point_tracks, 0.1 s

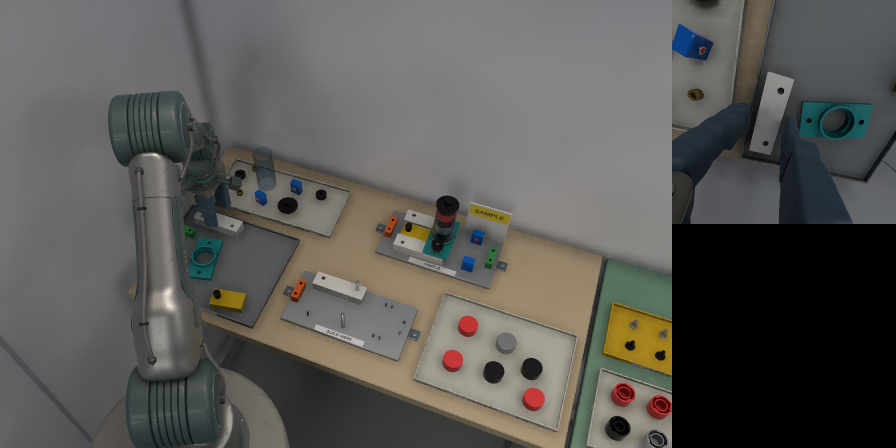R -288 -11 1537, 1 64 77, -39 71 -59, 43. Base. Camera 1261, -2 -61 -79
0: (203.0, 183.1, 1.445)
1: (217.9, 209.0, 1.556)
2: (204.4, 228.2, 1.518)
base: (0.000, 0.000, 0.000)

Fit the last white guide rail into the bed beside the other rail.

0: (204.2, 186.7, 1.454)
1: (218.9, 212.1, 1.565)
2: (205.5, 231.3, 1.528)
